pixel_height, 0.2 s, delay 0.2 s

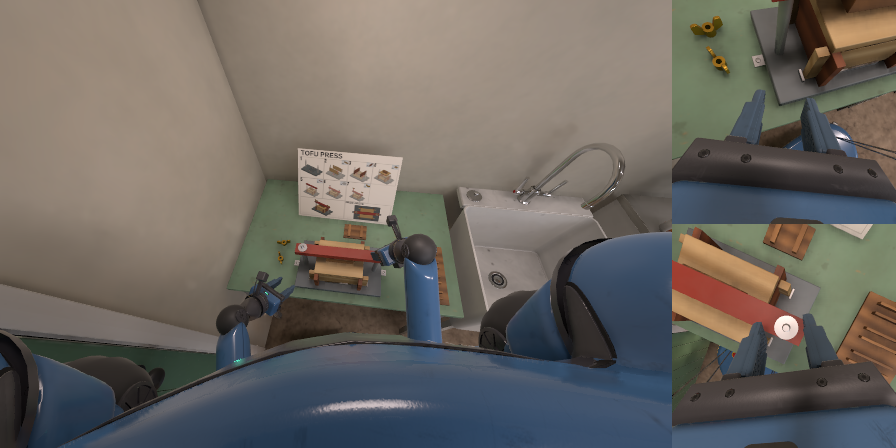R 150 676 313, -20 90 39, 89 0 46, 44. L -176 763 229, 37 70 60, 85 1 -53, 44. Base. Camera 870, 0 85 53, 100 0 0

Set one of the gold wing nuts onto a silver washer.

R367239197502480502500 L284285107 B500500500
